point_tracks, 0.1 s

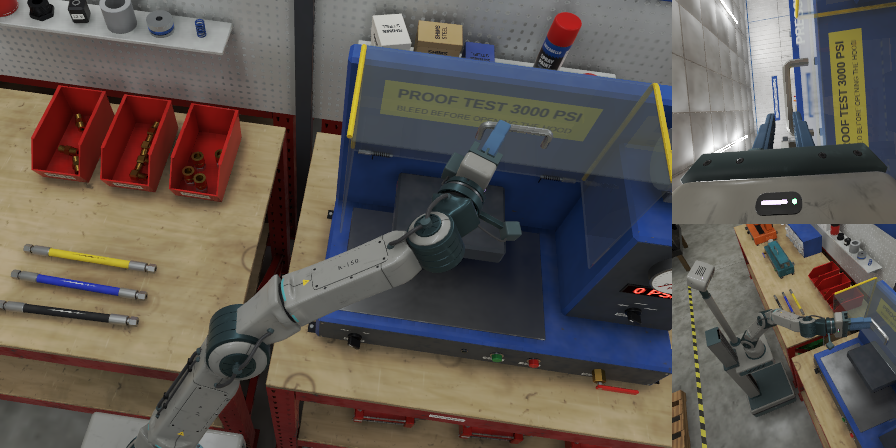R 260 -141 925, 52 -75 41, -4 46 89, 25. Camera 1418, 5 -52 -85
0: (465.5, 189.1, 0.876)
1: (501.8, 126.1, 0.905)
2: (493.8, 142.6, 0.945)

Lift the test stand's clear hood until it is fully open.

0: (450.7, 213.1, 0.852)
1: (488.5, 147.6, 0.881)
2: (480.8, 163.8, 0.921)
